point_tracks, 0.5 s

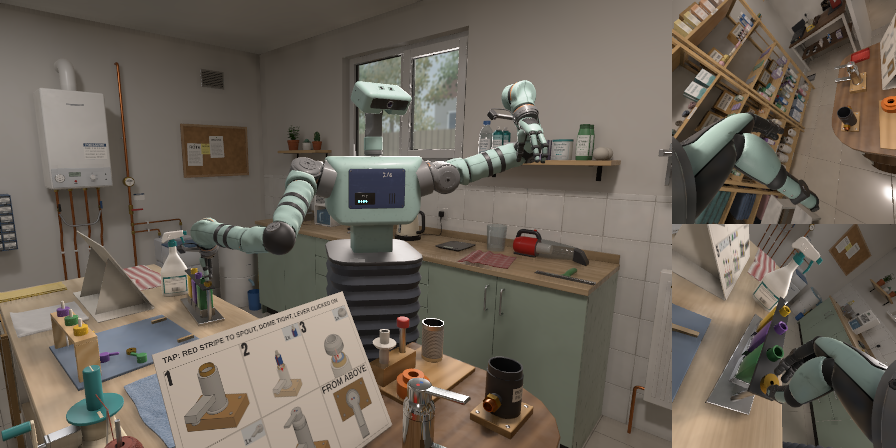R -440 182 1357, 1 99 16, -25 -16 96, 14, tips 13 26 105, 18 53 106, 3 52 105. L 521 -176 1074, 0 99 17, -9 -17 98, 81, tips 13 10 103, 18 -89 104, 3 -90 105. Base. Camera 571, -1 -99 -17
0: (203.9, 241.9, 1.337)
1: (205.9, 277.8, 1.340)
2: (206.5, 274.9, 1.373)
3: (0.013, 0.026, 0.105)
4: (0.018, 0.053, 0.106)
5: (0.003, 0.052, 0.105)
10: (531.2, 111.9, 1.054)
11: (517.6, 157.7, 1.124)
12: (538.6, 158.0, 1.025)
13: (0.013, 0.010, 0.103)
14: (0.018, -0.089, 0.104)
15: (0.003, -0.090, 0.105)
base: (0.000, 0.000, 0.000)

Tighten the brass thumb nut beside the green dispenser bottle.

0: (203.8, 242.0, 1.337)
1: (210.6, 276.6, 1.355)
2: (201.5, 276.1, 1.360)
3: (0.013, 0.026, 0.104)
4: (0.018, 0.052, 0.105)
10: (530.2, 111.8, 1.056)
11: (516.8, 157.4, 1.125)
12: (537.6, 157.7, 1.027)
base: (0.000, 0.000, 0.001)
